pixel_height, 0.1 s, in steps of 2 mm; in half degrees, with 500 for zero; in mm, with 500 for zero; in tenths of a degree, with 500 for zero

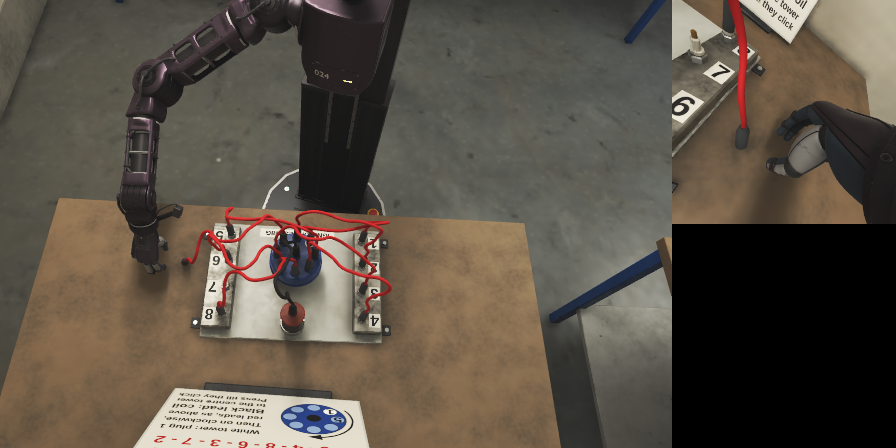R -333 1191 475, 12 97 19, -13 20 -97, 33, tips 13 17 105, 20 62 105, 5 62 105, -8 34 55, -18 33 50. Base. Camera 2069, 7 90 44, 100 -8 0

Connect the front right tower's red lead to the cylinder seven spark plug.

R163257438500500500501t500500500m500500500l500500500
